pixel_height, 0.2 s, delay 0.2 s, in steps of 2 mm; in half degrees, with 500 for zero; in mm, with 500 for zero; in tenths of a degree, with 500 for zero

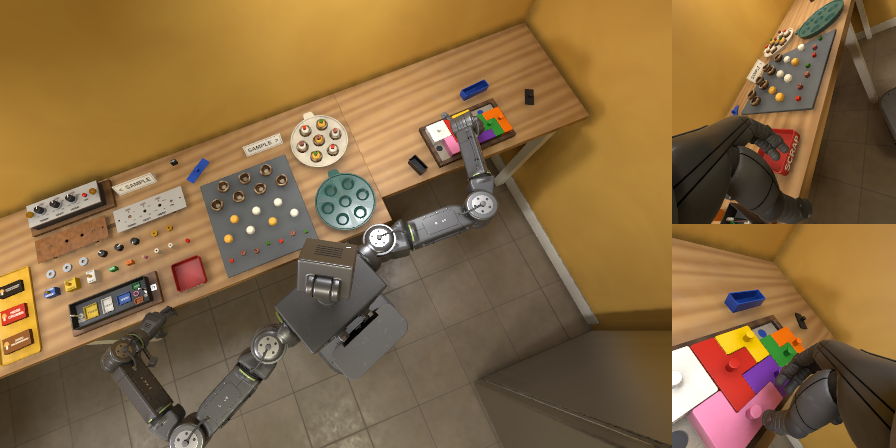R 424 1229 705, -1 100 0, 78 0 63, 28, tips 13 19 105, 18 60 106, 3 60 105, -7 27 56, -16 28 53. L -603 1201 20, -1 100 0, -32 0 -95, 53, tips 13 -7 105, 18 -73 106, 3 -73 105, -7 -28 56, -16 -28 52. Base. Camera 2175, -5 96 28, 100 5 0

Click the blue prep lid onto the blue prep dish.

R465132474500500500501t500499500i500501500m500501500r500500500l501500500 L168323487500500500501t500500500m500500500r500501501l501500501 B525548574
